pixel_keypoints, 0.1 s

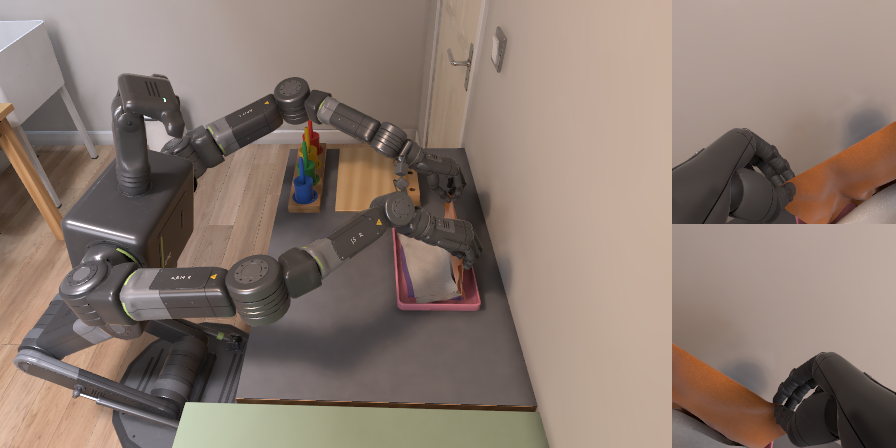R 277 68 1038, 35 65 67, 93 -21 -29, 0, tips 15 46 121, 22 59 125, 4 57 124, -13 54 122, -27 56 109. L 287 -65 1185, 34 76 55, -94 23 25, 0, tips 16 -44 122, 21 -58 125, 3 -57 125, -12 -52 122, -27 -54 109. Base. Camera 891, -4 -74 -67

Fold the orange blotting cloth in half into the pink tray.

R613491501t503521489i498485494m500495497r500500500l500500500 L602402501606463501617459500t503476487i499518493m501508496r500499500l500500500 B500500500
